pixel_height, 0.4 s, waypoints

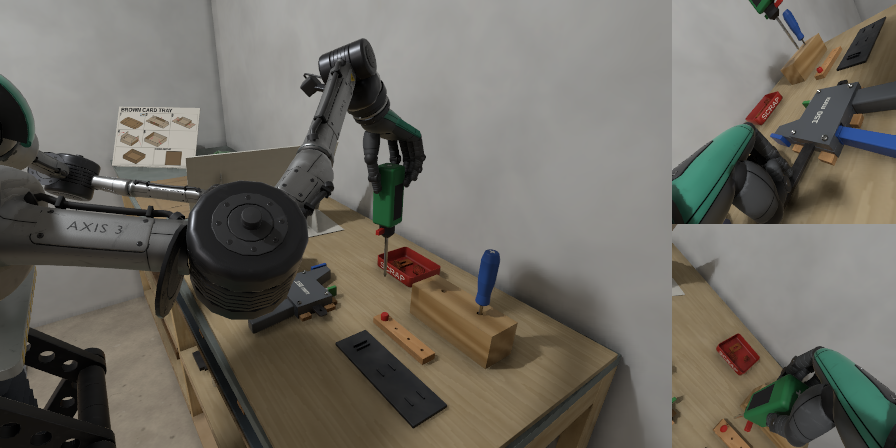R 91 206 659, 7 100 -3, 70 -2 72, 36, tips 16 21 124, 22 71 126, 4 73 125, -14 64 121, -27 66 109. L -132 467 818, 27 96 -2, -96 27 10, 0, tips 21 -44 80, 17 -51 125, 7 -43 74, -10 -40 66, -23 -38 59. Base. Camera 508, 0 40 92, 100 0 0

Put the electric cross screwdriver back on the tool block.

R454190286500529499485t500537486i499478493m500485495r502495498l500500500 L280265039500500501500t500500501i499496501m500500500r500500500l500500500 B500500500
